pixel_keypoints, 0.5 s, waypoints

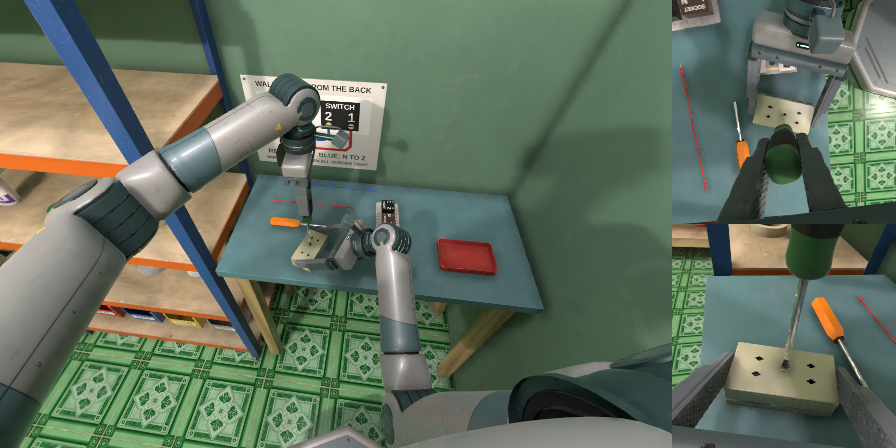R -68 65 853, -74 10 67, 43 -69 58, 109. L -72 -45 725, 0 65 76, -8 76 -64, 29. Base. Head -17 49. Camera 723, 0 -65 -76

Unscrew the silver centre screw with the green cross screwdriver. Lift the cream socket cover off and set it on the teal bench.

R507529500464558504484511497 L463396472467468479469451471 B500500500
